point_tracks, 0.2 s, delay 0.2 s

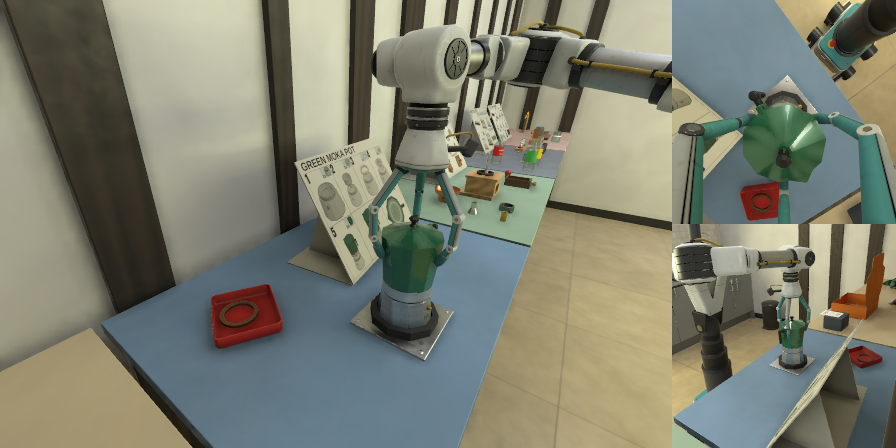R 132 42 539, 0 91 42, -30 40 -87, 93, tips 0 -53 199, 45 25 199, -47 28 200. Camera 419, 0 -91 -41
0: (418.3, 180.8, 0.489)
1: (412.9, 233.3, 0.588)
2: (407.5, 263.6, 0.490)
3: (0.000, -0.053, 0.199)
4: (0.045, 0.025, 0.199)
5: (-0.047, 0.028, 0.200)

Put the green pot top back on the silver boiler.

0: (418.5, 181.0, 0.489)
1: (422.8, 237.5, 0.573)
2: (397.0, 258.6, 0.504)
3: (-0.001, -0.030, 0.197)
4: (0.020, 0.009, 0.196)
5: (-0.019, 0.007, 0.194)
